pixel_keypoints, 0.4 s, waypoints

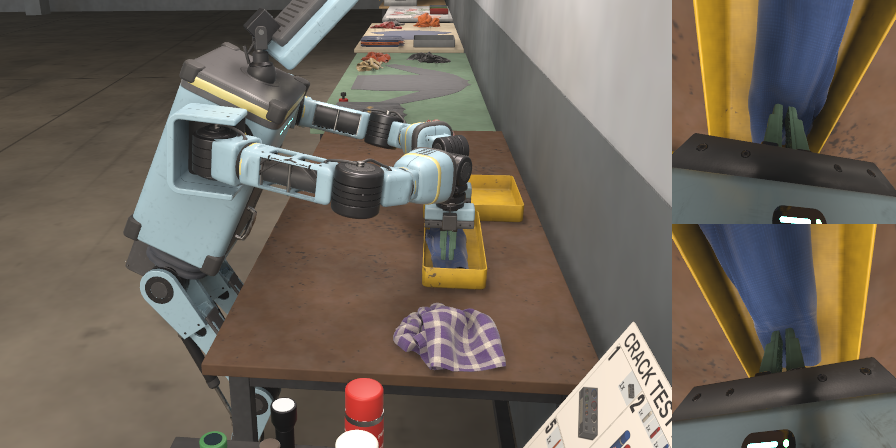R 261 70 1636, 1 93 37, 99 4 -12, 7. L 282 14 1778, 1 93 37, -99 -3 12, 7. Base. Camera 701, -1 -93 -37

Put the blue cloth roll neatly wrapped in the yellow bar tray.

R617476501608548501622548500 L616445501607511502621512501 B500500500
